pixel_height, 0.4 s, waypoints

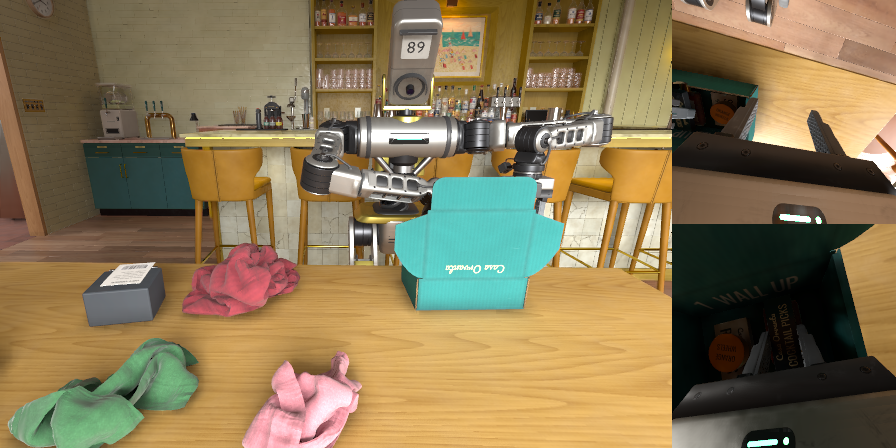R 246 354 774, 1 83 -56, -100 0 -2, 36. L 464 260 872, 0 100 0, 100 0 -1, 70. Base. Camera 402, 0 28 96, 100 0 0

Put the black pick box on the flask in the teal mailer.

R440275045500500500497 L519223142 B500500500
